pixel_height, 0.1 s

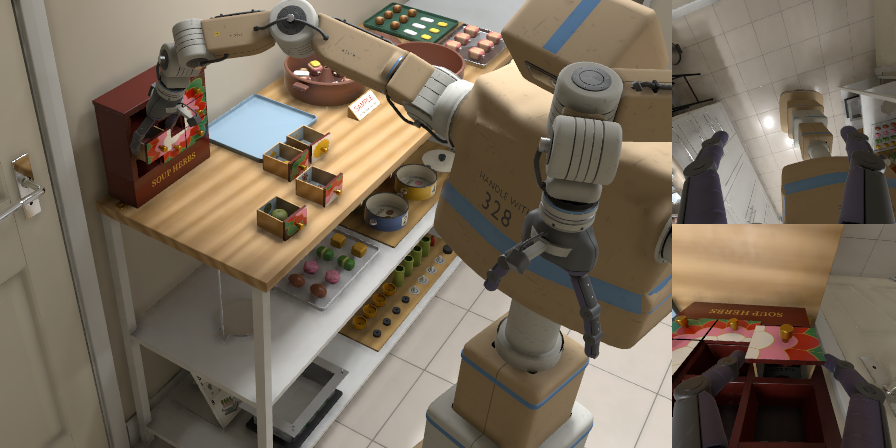R -363 986 1521, -36 91 20, -52 -1 -86, 88, tips 0 -53 146, 0 52 147. L 272 700 718, 0 100 0, -68 0 73, 126, tips 0 75 146, 0 -74 147. Base. Camera 1158, 2 62 78, 100 -4 0

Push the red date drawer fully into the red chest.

R153137172500500500501t500500500i500500500 L539312458 B500500500
